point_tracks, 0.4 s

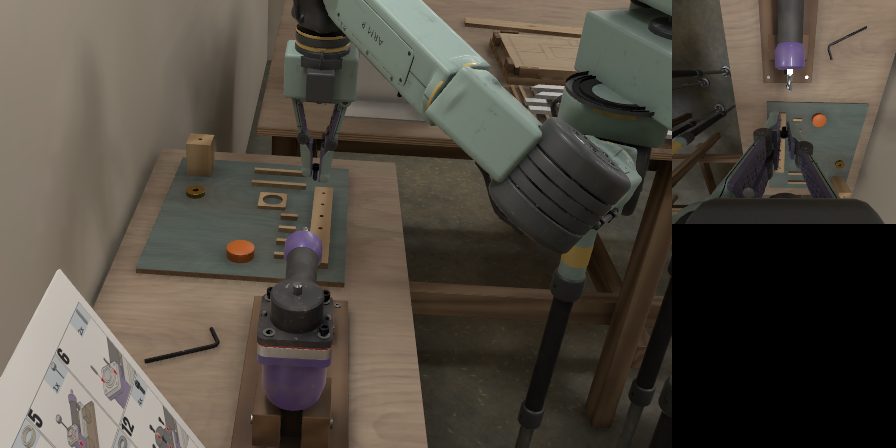R -25 -77 1017, -6 84 53, -100 -6 -2, 8. Camera 666, 6 -85 -52
0: (320.3, 70.1, 0.954)
1: (326.4, 161.6, 1.018)
2: (303.8, 160.2, 1.017)

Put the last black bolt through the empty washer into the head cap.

0: (304.6, 84.5, 0.857)
1: (308.3, 186.6, 0.916)
2: (292.4, 182.3, 0.923)
